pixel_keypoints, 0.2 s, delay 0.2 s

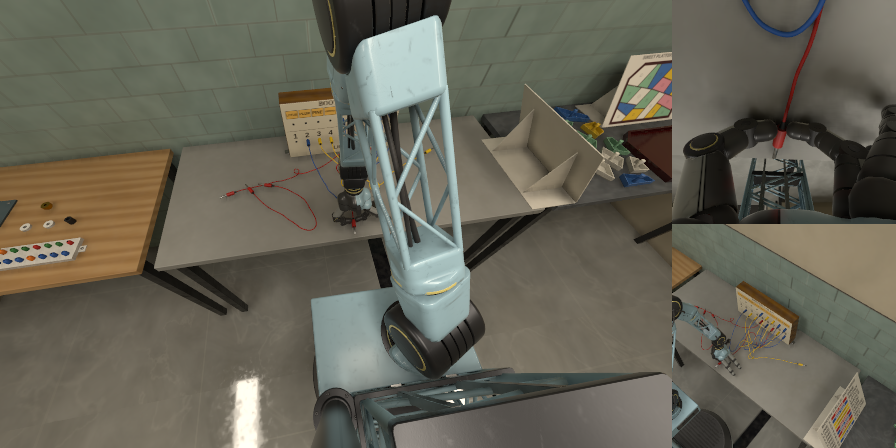R 69 -11 923, 6 58 82, 97 -22 8, 10, tips 0 -20 157, 30 123 158, 0 13 159, -30 124 158. Base. Camera 781, 0 -53 -85

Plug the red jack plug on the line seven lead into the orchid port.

R517460482515492485520490484t500513494i500487510m500481489r500487510 B500500500
